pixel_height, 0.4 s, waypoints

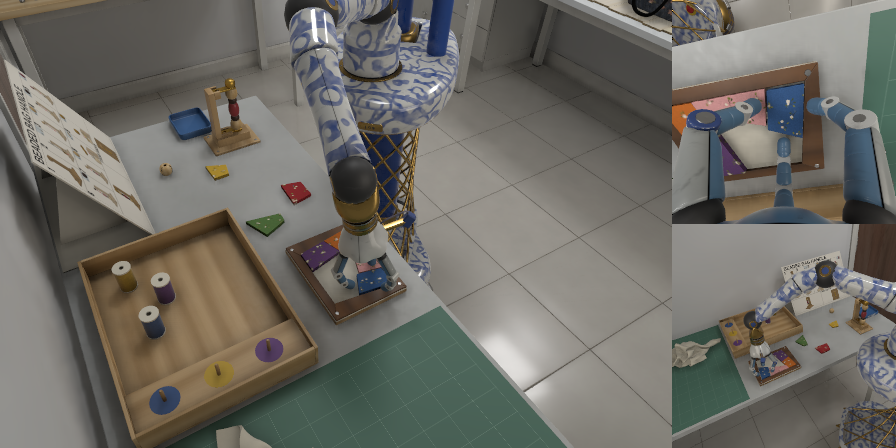R 65 775 650, 14 99 5, -17 8 -98, 59, tips 0 -38 147, 33 19 147, -33 19 147. Base. Camera 808, 0 70 71, 100 0 0

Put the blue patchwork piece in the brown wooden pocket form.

R372274035500500502501t500499500i500500500m500500500 B500500500
